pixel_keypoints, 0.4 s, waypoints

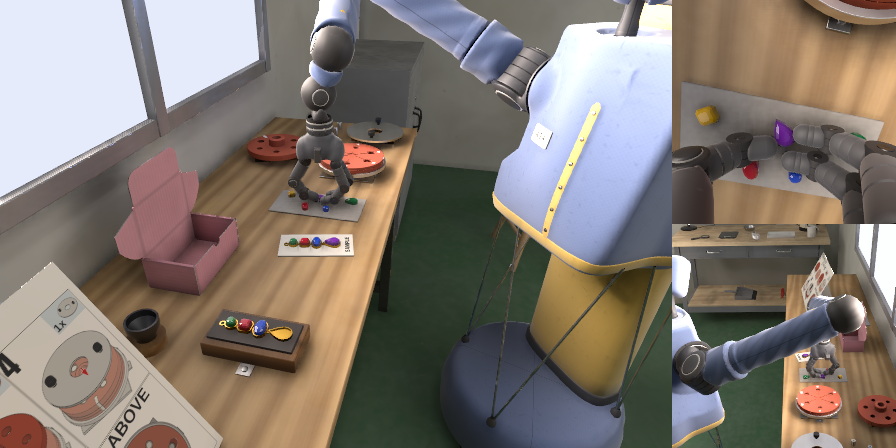R -35 -58 1112, 1 85 53, 99 5 -9, 9, tips 0 -18 158, 15 18 160, -15 8 160. Base. Camera 1361, 0 -85 -52

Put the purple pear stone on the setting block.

R484390493480458493489459493t500503498i500496498m500498499 B500500500
